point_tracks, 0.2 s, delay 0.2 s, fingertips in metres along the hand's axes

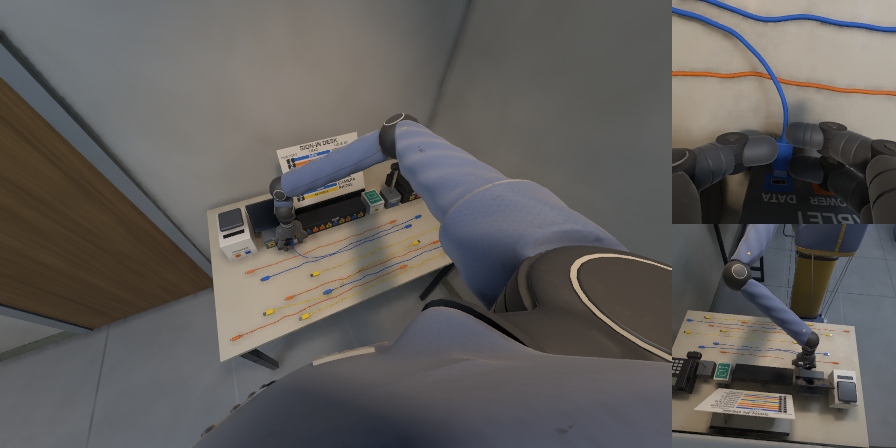R -208 101 1073, -4 58 81, -90 33 -28, 6, tips 0 -16 159, 15 10 160, -15 14 160. Base. Camera 937, 0 -61 -79
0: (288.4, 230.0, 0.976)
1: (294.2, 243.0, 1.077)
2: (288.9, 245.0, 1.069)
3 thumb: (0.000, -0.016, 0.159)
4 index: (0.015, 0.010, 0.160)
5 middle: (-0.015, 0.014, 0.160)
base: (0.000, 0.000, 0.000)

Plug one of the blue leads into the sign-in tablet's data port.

0: (288.1, 228.5, 0.981)
1: (293.1, 241.8, 1.081)
2: (289.2, 243.3, 1.075)
3 thumb: (0.000, 0.001, 0.148)
4 index: (0.015, -0.002, 0.152)
5 middle: (-0.015, -0.001, 0.152)
